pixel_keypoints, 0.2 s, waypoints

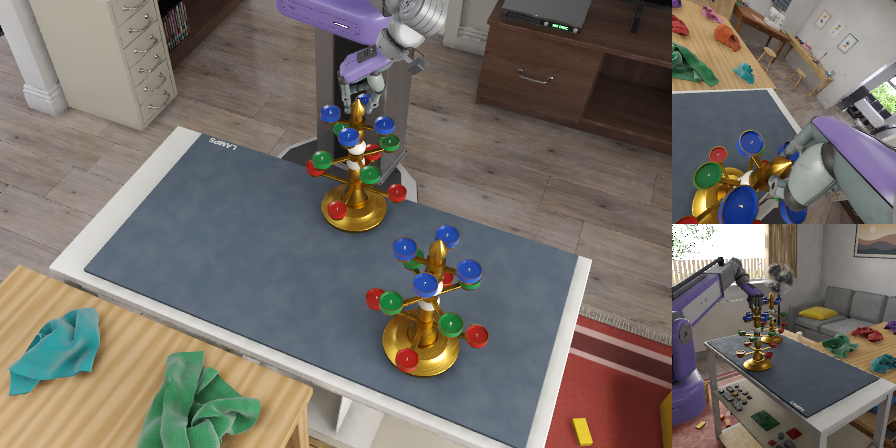R 42 -229 1326, 0 65 76, -100 1 -1, 7, tips 15 28 121, 15 66 123, 7 33 70, -8 29 64, -17 31 56. Base. Camera 1163, 0 -65 -76

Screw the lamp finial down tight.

R522249500526325500516326500t500499500i500499500m500500500r500499500l500500501 B500500500
